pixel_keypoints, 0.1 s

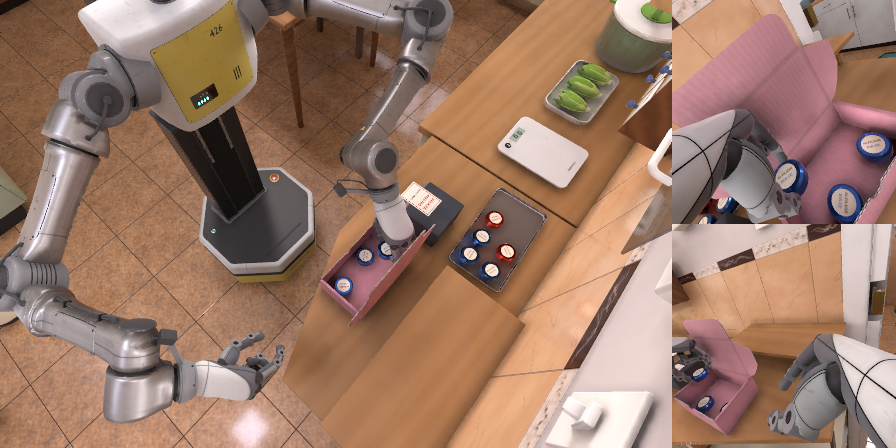R -130 232 696, 40 -29 87, 85 48 -23, 16, tips 15 28 134, 17 73 135, 7 47 80, -11 43 71. L 122 58 853, 4 48 88, -46 -77 44, 26, tips 14 -21 134, 16 -78 135, 7 -48 68, -12 -47 60. Base. Camera 896, -1 -43 -90

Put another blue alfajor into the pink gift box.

R391740500424669501441686499t500500501i500500500m500500500r500500500 L555501506546529501553545509t501489498i501511498m500500500r500501500 B500500500
